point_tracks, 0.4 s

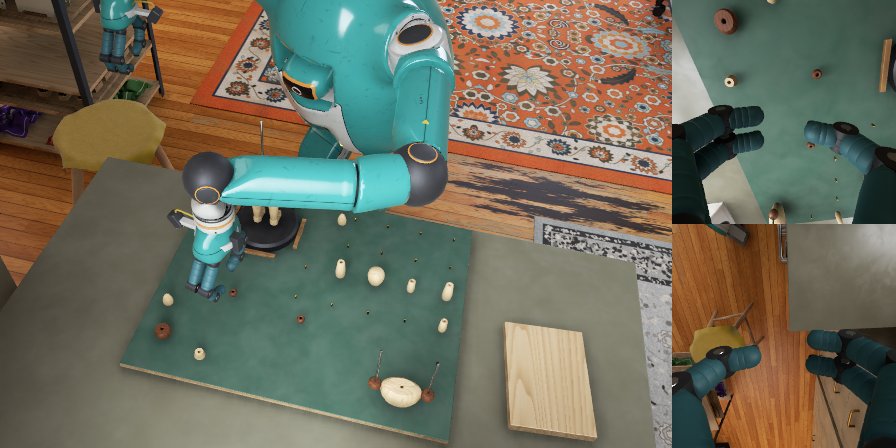R -395 -311 1226, -6 67 74, -21 72 -66, 35, tips 0 -27 129, 12 26 131, -12 25 131. L -185 91 1048, -5 66 75, 45 -66 60, 32, tips 0 25 130, 12 -24 131, -12 -24 131. Base. Camera 990, 5 -66 -75
0: (117.7, 4.3, 1.137)
1: (136.0, 53.9, 1.244)
2: (123.7, 69.8, 1.207)
3: (0.000, -0.027, 0.129)
4: (0.012, 0.026, 0.131)
5: (-0.012, 0.025, 0.131)
10: (215.7, 231.1, 0.958)
11: (231.1, 267.5, 1.063)
12: (213.7, 289.7, 1.032)
13: (0.000, 0.025, 0.130)
14: (0.012, -0.024, 0.131)
15: (-0.012, -0.024, 0.131)
base: (0.000, 0.000, 0.000)

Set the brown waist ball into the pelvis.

0: (117.7, 4.7, 1.137)
1: (136.1, 54.3, 1.245)
2: (123.9, 70.1, 1.208)
4: (0.012, 0.025, 0.131)
10: (162.6, 258.8, 0.968)
11: (181.9, 292.0, 1.074)
12: (164.5, 315.2, 1.042)
